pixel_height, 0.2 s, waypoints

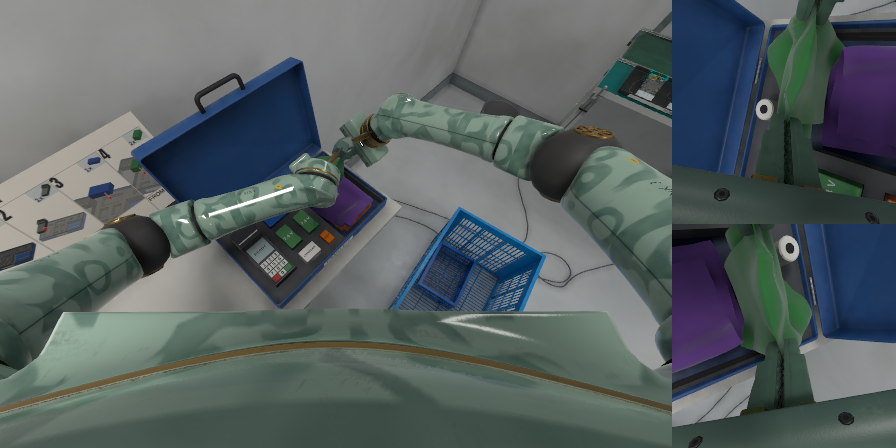R 18 536 475, -51 83 25, -61 -55 58, 3. L -57 535 399, -11 77 63, 61 55 -57, 3. Base. Head 0 63. Camera 670, 0 89 45, 100 0 0

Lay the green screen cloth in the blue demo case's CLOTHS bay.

R345159129498500498502 L316182130497500498497 B500500499 E498498
